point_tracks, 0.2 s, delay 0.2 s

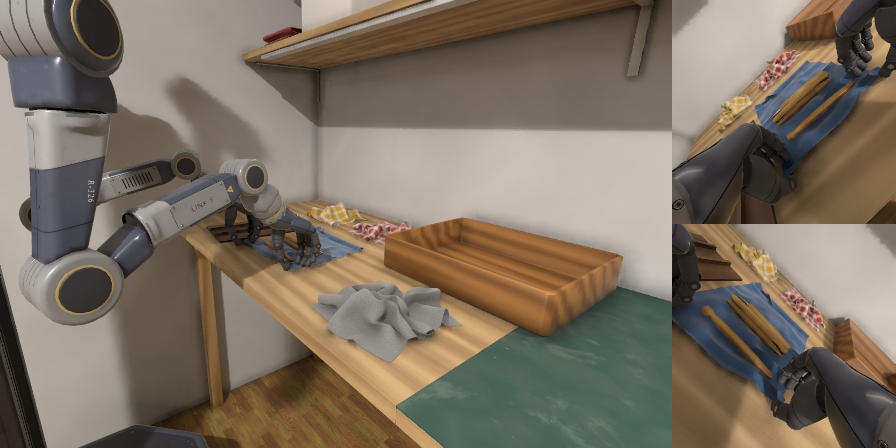R -95 84 800, 2 96 30, 70 -23 68, 22, tips 15 28 124, 21 66 125, 4 66 125, -13 66 122, -27 69 109. L -241 41 949, 4 96 28, -90 15 -41, 22, tips 15 -28 125, 21 -66 125, 4 -65 125, -13 -66 122, -27 -68 109. Base. Camera 1070, 1 -96 -27
0: (289.0, 208.7, 0.764)
1: (284.6, 263.7, 0.785)
2: (299.5, 258.1, 0.814)
3: (0.015, 0.028, 0.124)
4: (0.021, 0.066, 0.125)
5: (0.004, 0.066, 0.125)
6: (-0.013, 0.066, 0.122)
7: (-0.027, 0.069, 0.109)
10: (238.9, 194.0, 0.915)
11: (235.8, 239.9, 0.940)
12: (251.8, 237.2, 0.958)
13: (0.015, -0.028, 0.125)
14: (0.021, -0.066, 0.125)
15: (0.004, -0.065, 0.125)
16: (-0.013, -0.066, 0.122)
17: (-0.027, -0.068, 0.109)
base: (0.000, 0.000, 0.000)

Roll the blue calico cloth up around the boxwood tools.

0: (288.9, 209.1, 0.764)
1: (285.5, 263.7, 0.787)
2: (298.7, 258.7, 0.813)
3: (0.015, 0.032, 0.124)
4: (0.021, 0.063, 0.125)
5: (0.004, 0.062, 0.125)
6: (-0.013, 0.062, 0.122)
7: (-0.027, 0.065, 0.109)
10: (239.6, 193.8, 0.916)
11: (237.6, 239.5, 0.943)
12: (251.7, 237.1, 0.958)
13: (0.015, -0.033, 0.125)
14: (0.021, -0.063, 0.125)
15: (0.004, -0.062, 0.125)
16: (-0.013, -0.062, 0.122)
17: (-0.027, -0.064, 0.109)
